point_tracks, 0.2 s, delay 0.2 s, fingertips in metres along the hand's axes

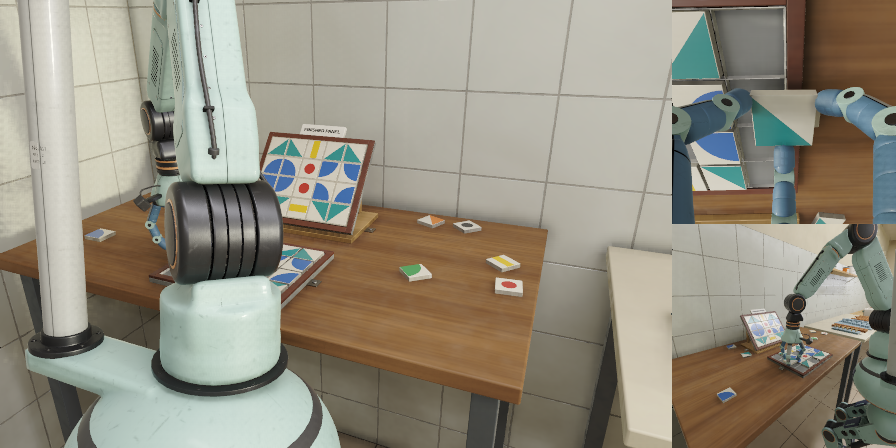R -313 36 1048, 1 92 39, -57 -31 76, 51, tips 0 -35 147, 29 18 147, -27 16 146. Base. Camera 471, -1 -93 -37
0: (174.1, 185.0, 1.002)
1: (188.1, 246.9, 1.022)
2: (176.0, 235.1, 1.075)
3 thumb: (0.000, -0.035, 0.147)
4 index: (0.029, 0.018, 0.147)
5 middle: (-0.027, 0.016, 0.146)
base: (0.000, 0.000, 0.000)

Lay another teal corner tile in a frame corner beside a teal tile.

0: (168.1, 193.4, 0.956)
1: (181.5, 256.7, 0.980)
2: (171.4, 247.0, 1.022)
3 thumb: (0.000, -0.029, 0.145)
4 index: (0.022, 0.012, 0.144)
5 middle: (-0.021, 0.013, 0.145)
